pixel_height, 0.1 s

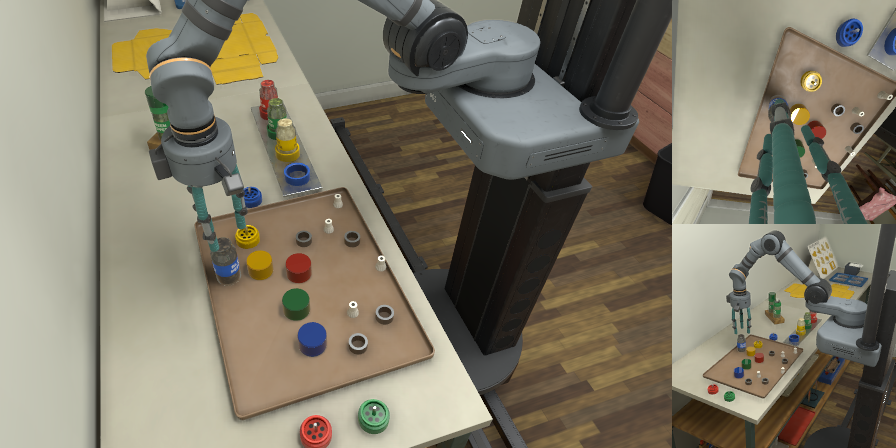R -202 635 613, 1 100 1, 12 -1 99, 58. Base. Camera 766, 0 71 70, 100 0 0

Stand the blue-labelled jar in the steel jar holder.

R218233120499500501500 B500500500
